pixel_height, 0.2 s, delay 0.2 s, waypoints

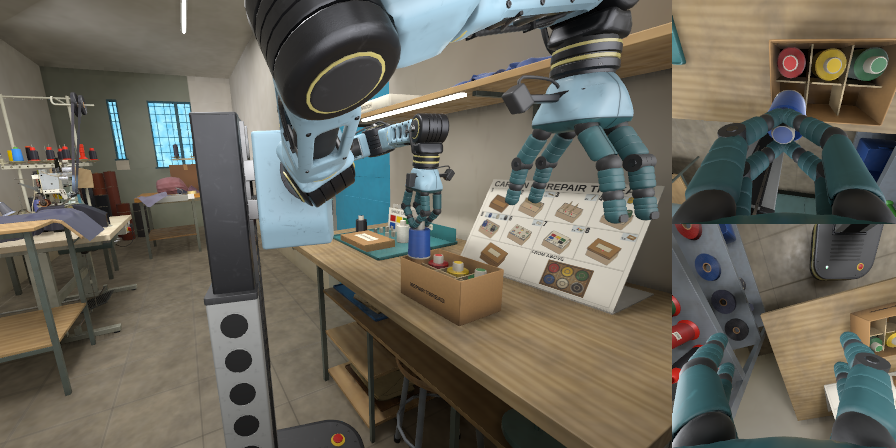R 270 59 359, 0 100 0, -20 0 98, 112, tips 19 -66 131, 19 66 131, -19 66 131, -19 -66 131. L 201 160 747, -6 99 11, 44 12 -89, 0, tips 19 4 130, 19 -6 131, -19 -5 130, -19 4 130. Base. Camera 354, -1 20 98, 100 5 0

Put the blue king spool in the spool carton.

R567199295500500500500 L419244136500499500500t500475484i500537471m500534474r500466474 B500500500
